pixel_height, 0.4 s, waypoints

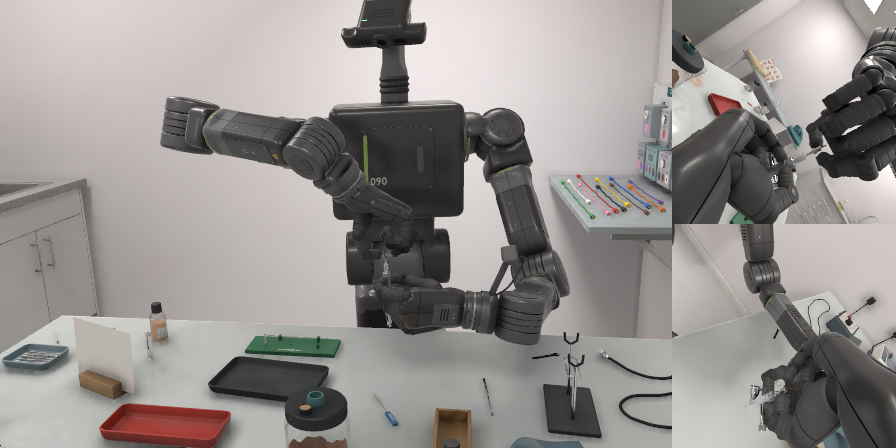R 69 296 937, 5 100 2, 96 -5 27, 6, tips 18 32 106, 18 63 108, 6 43 73, -10 41 64, -22 40 57. L 59 329 942, -69 -18 70, 71 0 70, 0, tips 18 -35 106, 19 -55 108, 7 -45 63, -10 -43 56, -22 -42 51. Base. Camera 502, -1 24 97, 100 4 0

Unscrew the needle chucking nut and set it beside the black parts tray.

R385260206499584498501t500499500i500499499m500500501r500499502l501500503 L381278173499500499500t502480489i505521482m500501500r500501501l501500500 B500500500
